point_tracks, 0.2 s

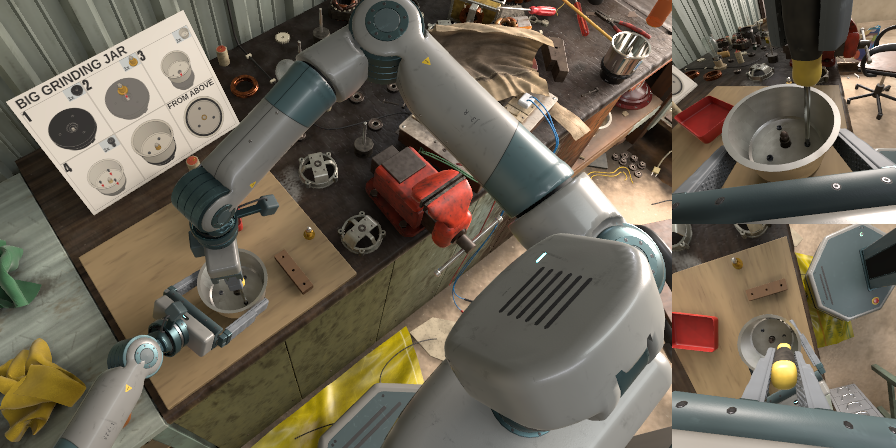R -184 91 946, -2 48 88, 23 86 -46, 29. L -202 130 1081, 52 -37 77, 80 53 -28, 122. Base. Camera 1080, 0 -48 -88
0: (221.5, 243.8, 0.841)
1: (230.8, 261.5, 0.957)
2: (234.6, 286.1, 0.935)
10: (194.2, 315.9, 0.988)
11: (263.0, 306.1, 1.060)
12: (211.4, 267.2, 1.101)
base: (0.000, 0.000, 0.000)

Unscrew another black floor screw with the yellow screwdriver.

0: (221.8, 243.9, 0.845)
1: (229.4, 271.1, 0.953)
2: (237.3, 277.7, 0.947)
10: (194.2, 315.9, 0.988)
11: (261.0, 304.7, 1.062)
12: (213.2, 268.5, 1.100)
